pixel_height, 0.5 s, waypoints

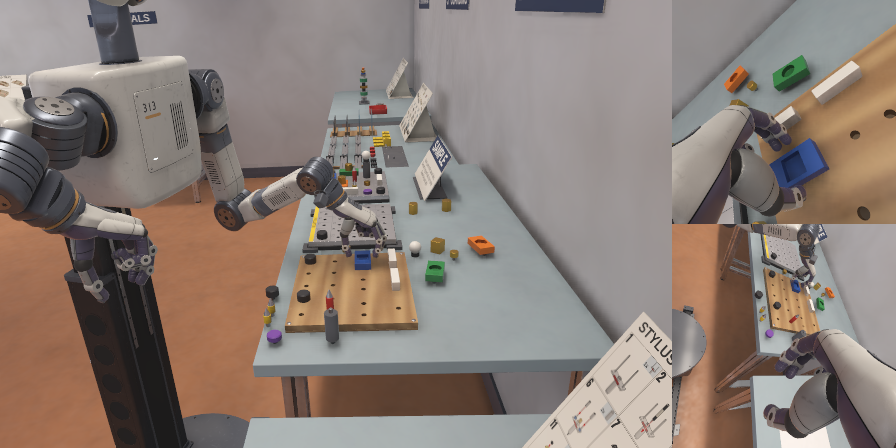R -319 335 622, 0 100 1, 55 0 84, 39, tips 15 20 124, 24 74 126, 6 74 125, -10 40 66, -22 39 59. L 35 556 1137, 0 100 0, -100 0 4, 50, tips 15 -14 125, 24 -79 125, 7 -79 125, -10 -40 66, -21 -39 60. Base. Camera 589, -2 39 92, 100 5 0

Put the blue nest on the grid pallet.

R119282254t500500500i499500500m500501500r500500500l500500500 L362256017500500500493t500495500i500505500m499505500r500499500l500500501
